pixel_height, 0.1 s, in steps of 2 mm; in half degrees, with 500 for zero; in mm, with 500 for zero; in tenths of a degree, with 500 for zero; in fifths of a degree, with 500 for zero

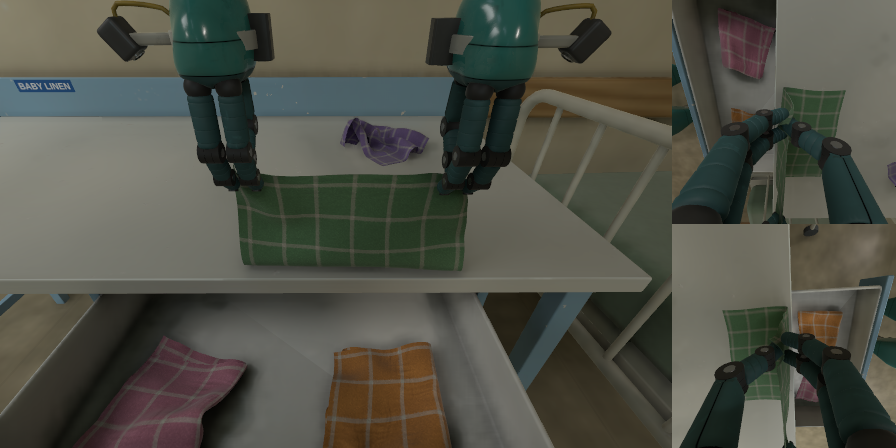R 120 133 277, 2 100 2, 0 2 -100, 0, tips 0 -7 146, 12 5 147, -12 4 148. L -92 130 278, 0 100 3, 0 -3 100, 0, tips 0 6 146, 12 -3 147, -12 -2 147. Base. Head 0 34. Camera 1058, 0 56 83, 100 0 0

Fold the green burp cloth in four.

R451175460497500500500t500514493i500492496m500488494 L248171461498500500501t500487493i500509496m500511494
